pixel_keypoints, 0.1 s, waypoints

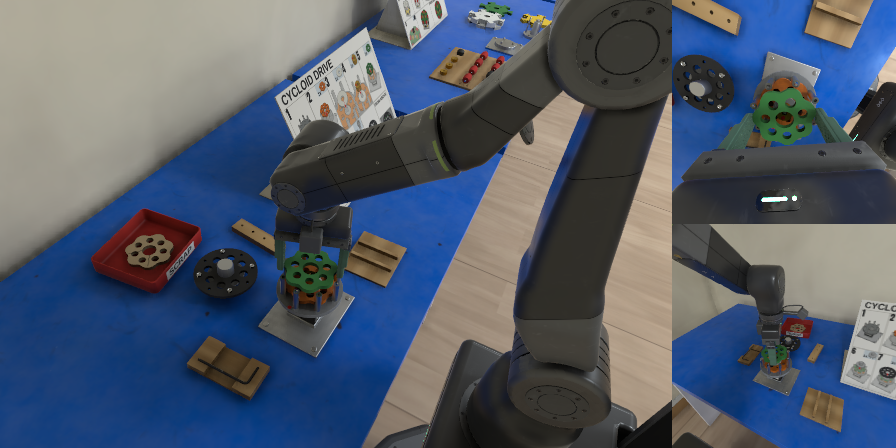R -42 68 795, -9 72 69, 99 13 -1, 88. Base. Camera 736, 9 -72 -69

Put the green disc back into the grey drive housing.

R478483502445556501503568502 B500500501
